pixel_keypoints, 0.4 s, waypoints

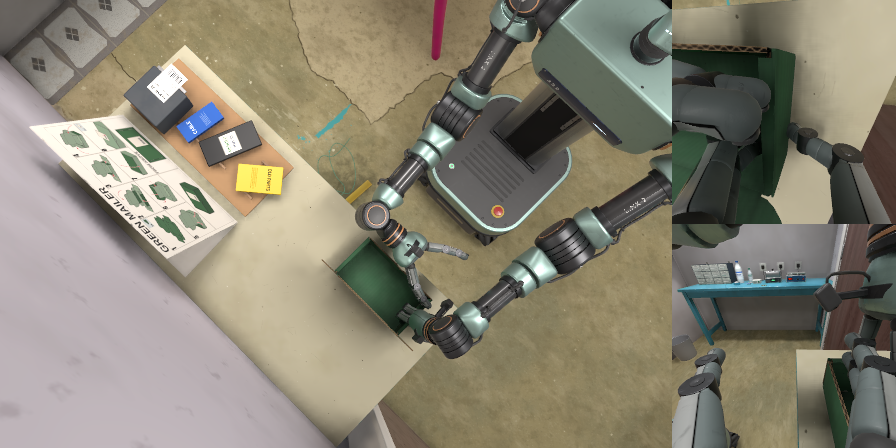R 260 133 1391, 75 65 16, -64 76 -11, 126, tips 0 -75 146, 12 74 146, -12 74 146. L 181 241 1434, -26 2 97, 67 72 17, 4, tips 0 10 143, 12 -11 145, -12 -11 146. Base. Camera 2337, 0 -13 -99

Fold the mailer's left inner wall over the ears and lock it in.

R568533516622546516585614516t500500500i500500500m500500500 L591654502573645501569638502t500484491i500511496m500514494 B501500500
